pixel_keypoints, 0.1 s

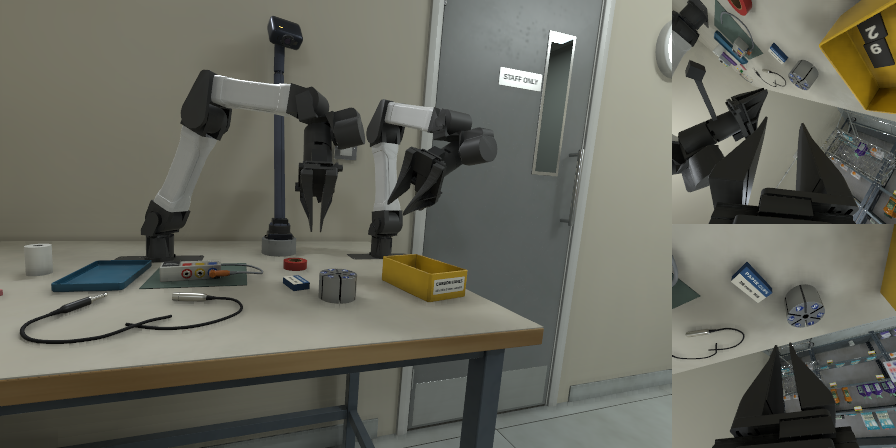R -39 4 620, 2 91 -41, 99 3 12, 15. L 136 -40 687, -76 50 -42, 65 54 -54, 42. Camera 1057, 5 -99 -12

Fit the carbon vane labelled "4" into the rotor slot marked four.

R474420505464496506482497506 L597435500572481503552461497
